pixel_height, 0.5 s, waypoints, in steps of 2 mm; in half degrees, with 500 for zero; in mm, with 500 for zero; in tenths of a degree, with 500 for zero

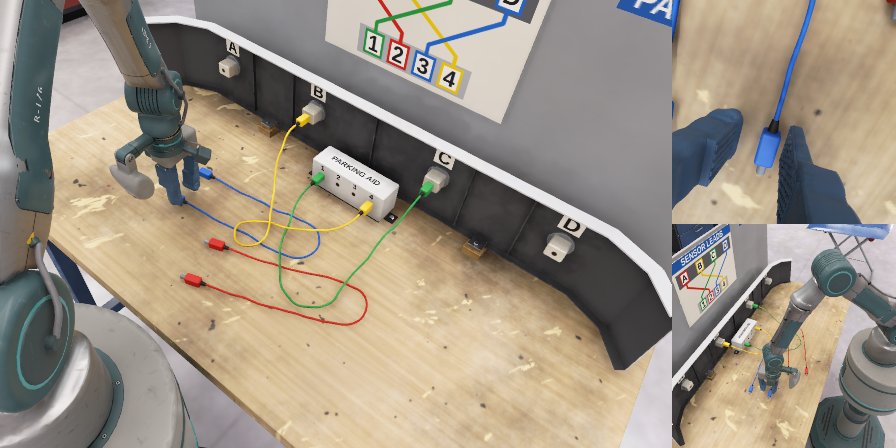R -258 746 713, 0 100 0, -49 0 -87, 33. Base. Camera 1594, 6 75 66, 100 -9 0

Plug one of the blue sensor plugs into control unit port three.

R178200417500500500500 B500500500
